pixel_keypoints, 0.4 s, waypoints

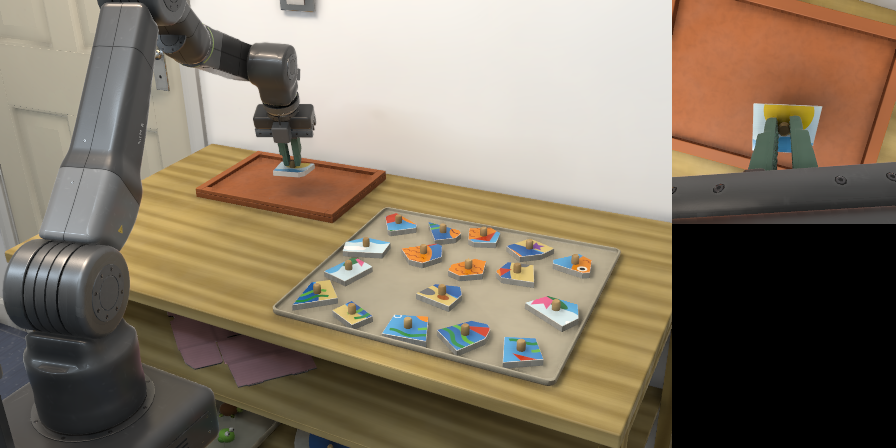R -88 -131 1652, 11 70 71, 98 2 -17, 11. Base. Camera 683, -5 -90 -44

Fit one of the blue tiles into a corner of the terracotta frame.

R419303577427370573437371572 B500500500
